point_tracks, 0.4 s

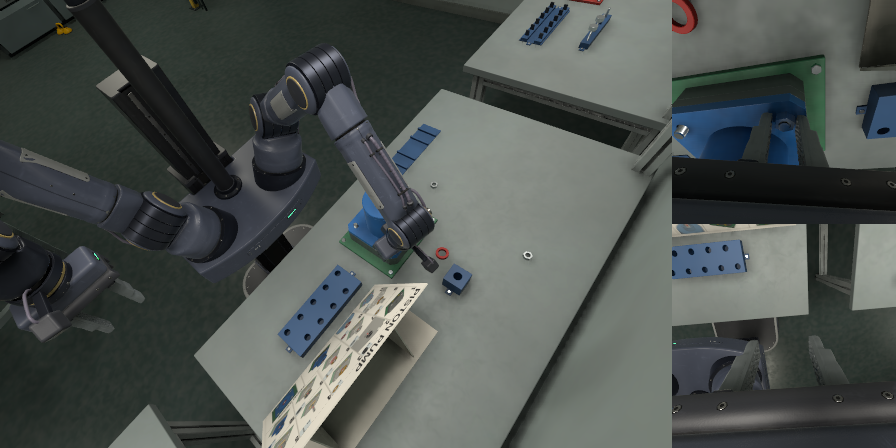R -345 138 527, 20 50 84, -65 71 -27, 50. L 143 58 848, 0 25 97, -81 56 -14, 24. Base. Camera 1649, -19 -50 -84
0: (49.8, 283.2, 0.426)
1: (137.0, 292.5, 0.537)
2: (100.7, 326.8, 0.517)
10: (399.3, 235.9, 0.732)
11: (383.7, 250.6, 0.845)
12: (397.2, 240.8, 0.852)
base: (0.000, 0.000, 0.000)

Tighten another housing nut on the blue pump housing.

0: (50.0, 283.1, 0.426)
1: (137.0, 292.5, 0.537)
2: (100.7, 326.8, 0.517)
10: (399.4, 235.8, 0.732)
11: (386.1, 248.8, 0.846)
12: (395.0, 242.4, 0.850)
